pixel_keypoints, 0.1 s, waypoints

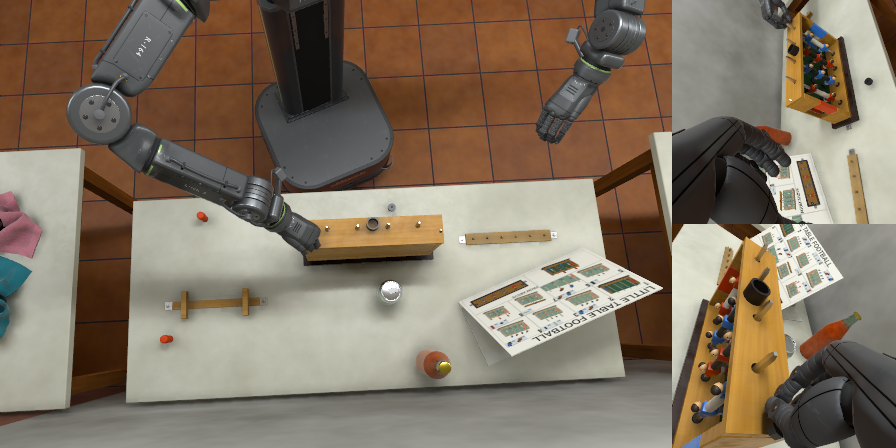R -64 24 1105, 0 21 98, 88 46 -10, 0, tips 21 43 98, 18 45 104, 0 49 105, -11 44 102, -23 46 91. L 448 -204 1022, 21 46 86, 78 -61 13, 50, tips 13 -8 105, 18 -71 105, 3 -71 105, -11 -71 102, -23 -73 92. Base. Camera 1946, 0 -21 -98

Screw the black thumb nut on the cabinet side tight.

R465498499464512499472519499t499525481i498477488m504487494r500497500l500497500 L726289499729334499701366499t500501500i500500500m501500500l500500500 B500500500
